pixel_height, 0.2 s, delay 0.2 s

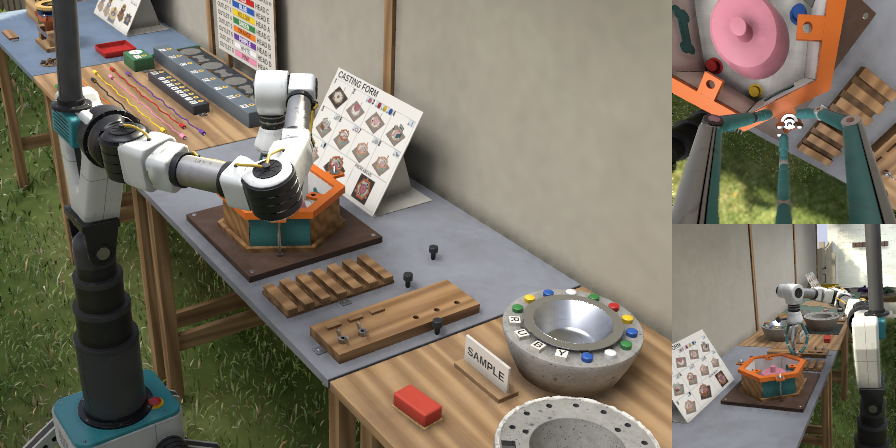R -146 994 1957, 0 100 0, 56 0 -83, 41, tips 0 -27 199, 24 14 199, -24 13 199. Base. Camera 1138, 0 47 88, 100 1 0

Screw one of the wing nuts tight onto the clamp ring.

R277205143500557500483t500509498i491495498m510495498 B500500500
